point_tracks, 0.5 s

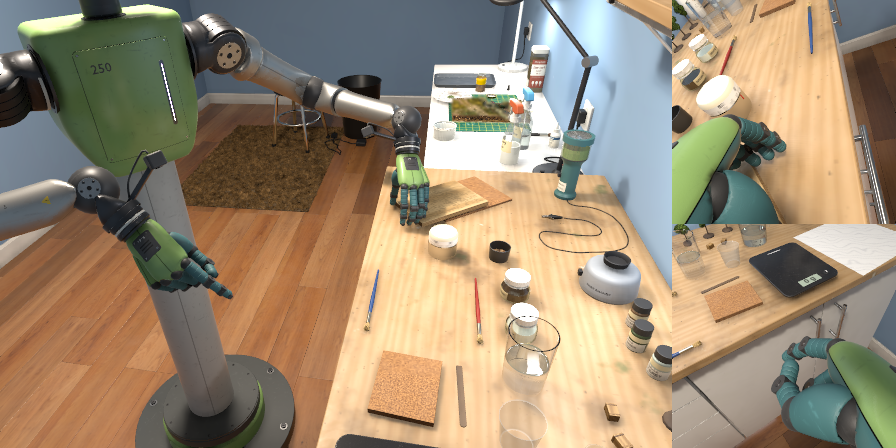R -214 84 798, 50 44 75, 47 59 -66, 0, tips 33 78 94, 29 110 121, 5 41 64, -10 38 59, -22 37 54. L 157 -35 1174, -11 86 49, -19 -50 84, 87, tips 15 4 125, 21 -98 126, 4 -98 125, -13 -99 122, -28 -99 105. Camera 635, -5 -84 -54
0: (152.9, 244.2, 0.708)
1: (207.0, 269.1, 0.804)
2: (210.5, 276.8, 0.791)
3: (0.033, 0.078, 0.094)
4: (0.029, 0.110, 0.121)
5: (0.005, 0.041, 0.064)
6: (-0.010, 0.038, 0.059)
7: (-0.022, 0.037, 0.054)
10: (407.2, 164.4, 1.115)
11: (392.0, 199.0, 1.219)
12: (404.8, 219.6, 1.129)
13: (0.015, 0.004, 0.125)
14: (0.021, -0.098, 0.126)
15: (0.004, -0.098, 0.125)
16: (-0.013, -0.099, 0.122)
17: (-0.028, -0.099, 0.105)

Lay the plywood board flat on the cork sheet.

5: (0.005, 0.040, 0.065)
10: (421.9, 160.5, 1.129)
11: (405.9, 194.8, 1.234)
12: (419.3, 215.2, 1.144)
14: (0.021, -0.098, 0.125)
15: (0.003, -0.098, 0.125)
16: (-0.012, -0.098, 0.122)
17: (-0.027, -0.099, 0.105)
